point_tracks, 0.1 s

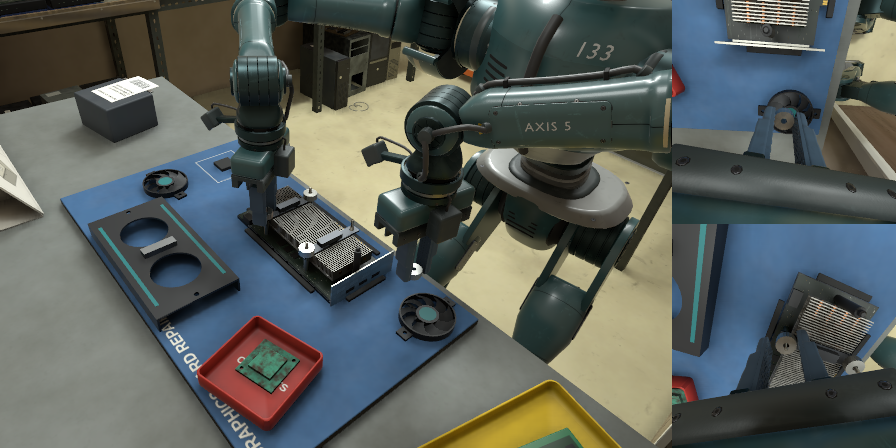R -110 -22 777, -5 78 62, 26 -59 76, 30. L 101 55 653, -4 78 63, 86 -30 42, 21. Base. Camera 544, 5 -78 -63
0: (260.2, 140.5, 0.702)
1: (257.4, 218.5, 0.758)
2: (269.4, 200.1, 0.796)
10: (427.1, 189.6, 0.578)
11: (425.3, 260.2, 0.662)
12: (400.2, 270.8, 0.644)
base: (0.000, 0.000, 0.000)

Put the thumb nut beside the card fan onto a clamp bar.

0: (260.8, 137.7, 0.700)
1: (265.0, 217.3, 0.755)
2: (263.4, 195.9, 0.797)
10: (427.1, 189.4, 0.578)
11: (419.0, 262.7, 0.658)
12: (406.8, 267.8, 0.649)
